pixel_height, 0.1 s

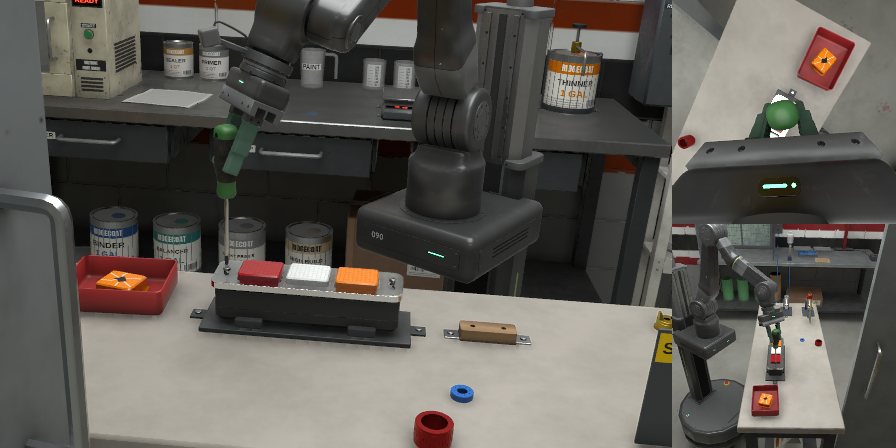R -134 307 1026, -35 92 -19, -47 0 88, 33. Base. Camera 546, 2 36 93, 100 -5 0

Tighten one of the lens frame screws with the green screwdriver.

R226160239501459500490 B500500500
